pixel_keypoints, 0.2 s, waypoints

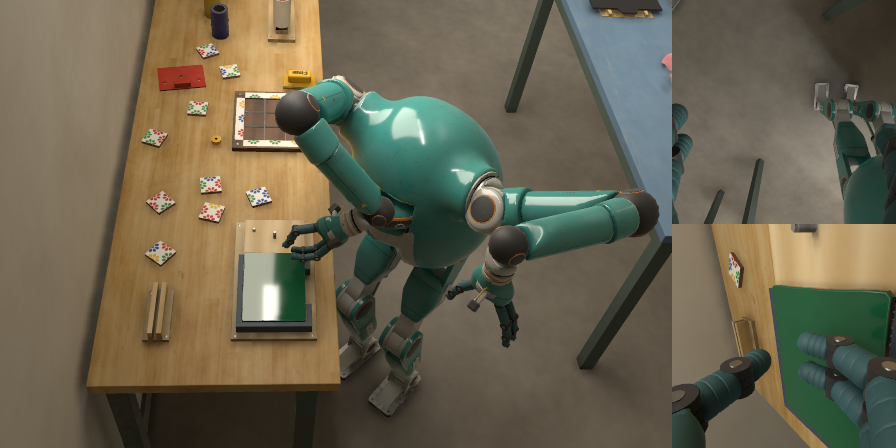R -103 57 1779, -85 36 37, 52 57 64, 18, tips 0 -18 145, 12 18 147, -12 18 146. L 295 188 1534, -7 64 77, -73 -56 39, 126, tips 0 75 145, 12 -74 147, -12 -74 147. Base. Camera 1518, 7 -64 -77

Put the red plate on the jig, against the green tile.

R477482501437508513445523504t500500500i500500500m500500500 L656585500614604500671668500 B500500500
